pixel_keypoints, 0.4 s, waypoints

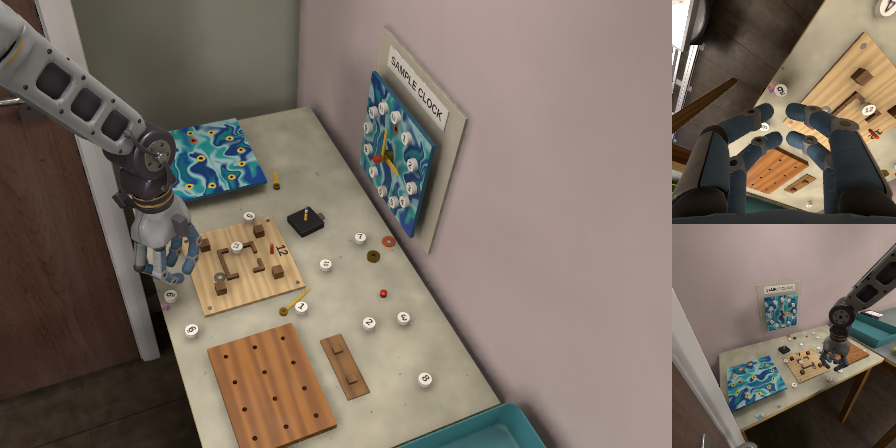R -272 76 1042, 2 73 68, 49 -60 63, 12, tips 18 -18 144, 18 10 143, -18 10 143, -18 -10 143. Base. Camera 1723, 7 -68 -73

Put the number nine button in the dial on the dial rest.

R324522526329610520351583527t500496502i500513504m500513504r500487504 B500500500
